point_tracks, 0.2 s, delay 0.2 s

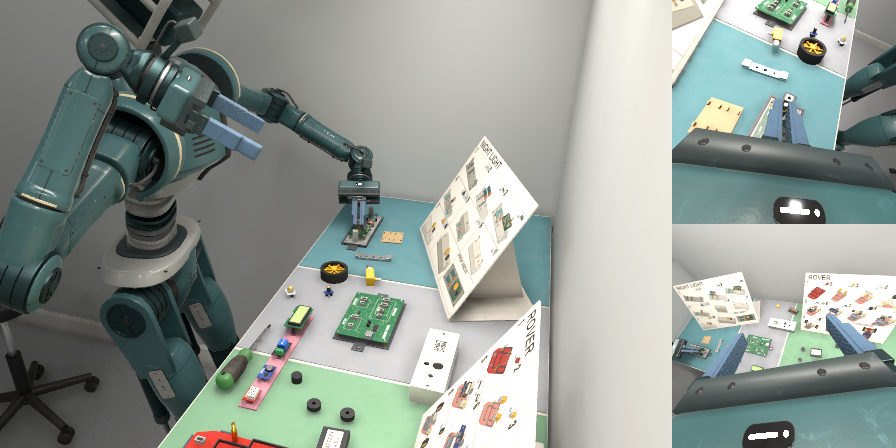R -113 -120 795, 84 45 30, 9 43 -90, 110. L 58 -3 1536, -5 85 -52, -100 -2 6, 7. Base. Camera 732, -1 -89 -45
0: (169.6, 88.1, 0.759)
1: (253.4, 121.3, 0.853)
2: (249.4, 149.4, 0.736)
10: (358.5, 184.2, 1.598)
11: (352.2, 221.6, 1.536)
12: (362.4, 221.8, 1.535)
base: (0.000, 0.000, 0.000)

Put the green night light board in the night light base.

0: (170.4, 87.9, 0.759)
1: (254.0, 121.2, 0.853)
2: (250.2, 149.2, 0.736)
10: (358.9, 183.6, 1.597)
11: (353.8, 221.0, 1.534)
12: (361.5, 221.2, 1.533)
